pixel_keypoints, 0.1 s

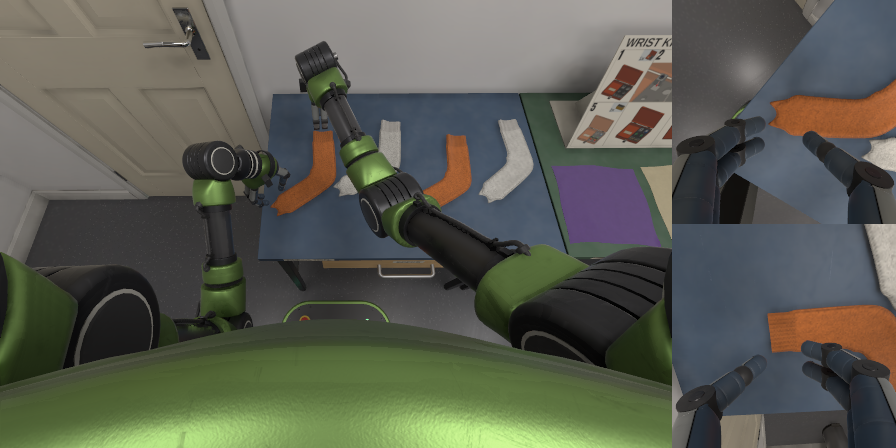R -47 -312 857, 0 41 91, 9 91 -41, 34, tips 0 -26 145, 12 25 147, -12 25 147. L -169 -82 766, 4 33 94, 80 -58 17, 37, tips 0 27 146, 12 -27 147, -12 -27 147. Base. Head 0 69. Camera 895, 0 -36 -93

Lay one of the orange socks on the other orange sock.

R481294511482333512484357508t500500500i500500500m500500500 L424421515446445513426465512t500501500i500500500m500500500 B500500500
